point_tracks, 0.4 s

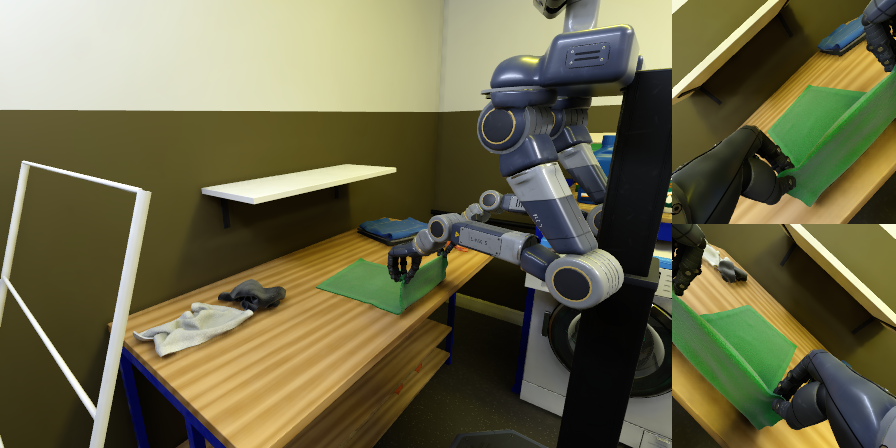R 356 96 1207, -13 93 36, -87 -28 40, 0, tips 15 34 124, 21 49 125, 5 49 126, -12 47 122, -27 49 109. L 196 152 1031, -8 91 41, 59 37 -72, 2, tips 15 -33 125, 22 -50 126, 5 -49 126, -13 -47 122, -28 -49 110. Base. Camera 1354, -3 -96 -28
0: (448.3, 218.6, 1.164)
1: (442.7, 252.3, 1.203)
2: (436.9, 250.5, 1.211)
3: (0.015, 0.034, 0.124)
4: (0.021, 0.049, 0.125)
5: (0.005, 0.049, 0.126)
6: (-0.012, 0.047, 0.122)
7: (-0.027, 0.049, 0.109)
10: (409.4, 238.3, 0.982)
11: (405.3, 277.0, 1.023)
12: (400.0, 273.4, 1.038)
13: (0.015, -0.033, 0.125)
14: (0.022, -0.050, 0.126)
15: (0.005, -0.049, 0.126)
16: (-0.013, -0.047, 0.122)
17: (-0.028, -0.049, 0.110)
base: (0.000, 0.000, 0.000)

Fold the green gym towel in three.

0: (440.5, 217.8, 1.180)
1: (436.9, 251.5, 1.216)
2: (431.1, 250.0, 1.224)
3: (0.018, 0.063, 0.112)
4: (0.019, 0.031, 0.117)
5: (0.005, 0.040, 0.121)
10: (405.4, 238.7, 0.991)
11: (402.8, 277.5, 1.029)
12: (397.7, 274.6, 1.043)
13: (0.018, -0.064, 0.111)
14: (0.019, -0.033, 0.118)
15: (0.005, -0.040, 0.121)
